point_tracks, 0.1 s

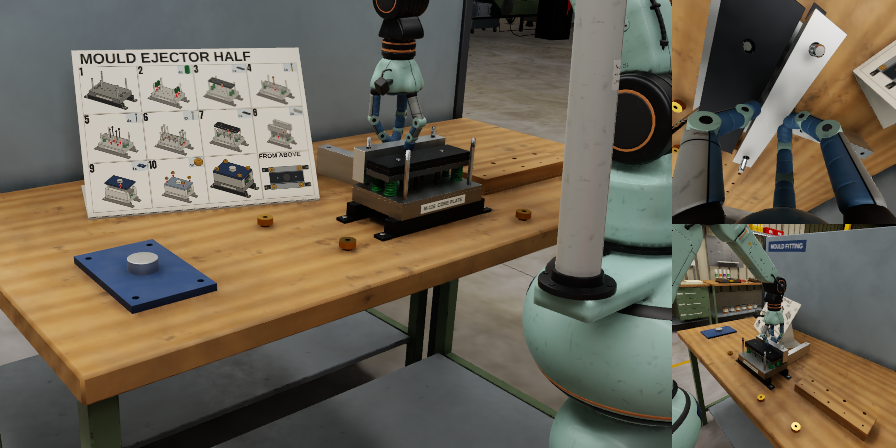R 107 -154 1428, -2 93 37, -63 -30 72, 18, tips 0 -37 146, 6 4 145, -5 4 146. Base. Camera 1380, 4 -94 -35
0: (396.5, 72.7, 1.383)
1: (400.5, 140.9, 1.414)
2: (386.5, 136.3, 1.441)
3: (0.000, -0.037, 0.146)
4: (0.006, 0.004, 0.145)
5: (-0.005, 0.004, 0.146)
base: (0.000, 0.000, 0.000)

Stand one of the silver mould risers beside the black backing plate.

0: (396.6, 71.5, 1.382)
1: (397.4, 138.6, 1.419)
2: (390.0, 136.2, 1.434)
3: (0.000, -0.027, 0.144)
4: (-0.004, -0.002, 0.139)
5: (0.005, -0.003, 0.139)
